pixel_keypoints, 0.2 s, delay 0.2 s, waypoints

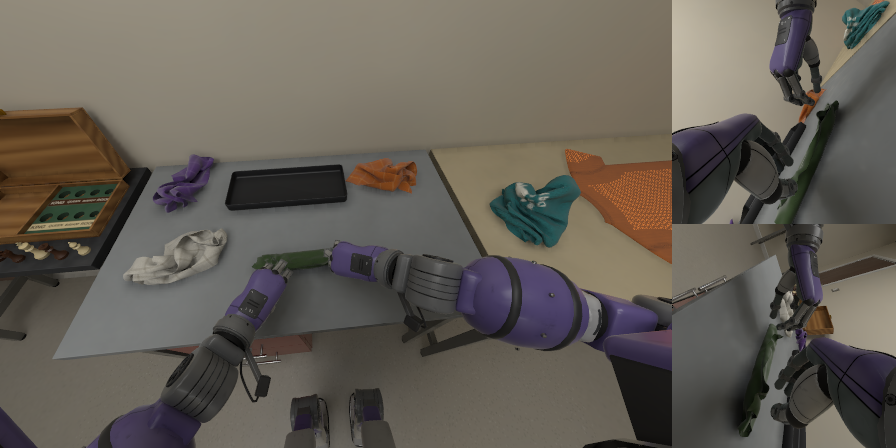R 23 72 511, -6 -8 100, -99 -10 -6, 18, tips 15 30 124, 24 64 126, 6 63 125, -10 40 66. L -128 124 499, -5 -5 100, -50 87 2, 17, tips 15 -31 124, 23 -62 125, 6 -63 125, -10 -40 66. Base. Head -5 55. Camera 1341, 0 -58 -82

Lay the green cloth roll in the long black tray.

R516557489524547493496539492t500485500i500515500m500516500r500500499 L424603485432598487446558492t500516500i500483500m500484500r500500500 B500500500
